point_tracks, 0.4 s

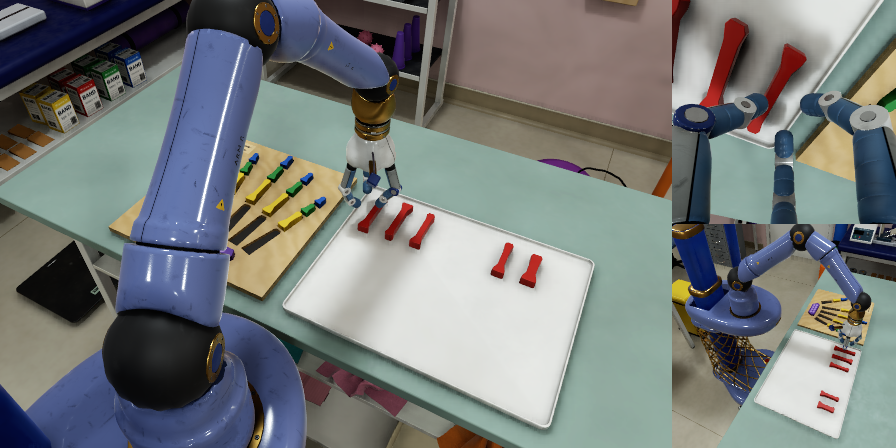R 61 -52 1027, 0 71 70, -87 -35 35, 33, tips 0 -24 146, 21 12 146, -21 12 146. Base. Camera 741, -1 -71 -71
0: (370.2, 144.0, 0.943)
1: (379.5, 200.2, 1.018)
2: (354.9, 190.9, 1.036)
3: (0.000, -0.024, 0.146)
4: (0.021, 0.012, 0.146)
5: (-0.021, 0.012, 0.146)
base: (0.000, 0.000, 0.000)

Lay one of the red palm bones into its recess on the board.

0: (373.6, 148.6, 0.947)
1: (383.3, 203.7, 1.023)
2: (358.5, 194.8, 1.041)
3: (0.000, -0.023, 0.146)
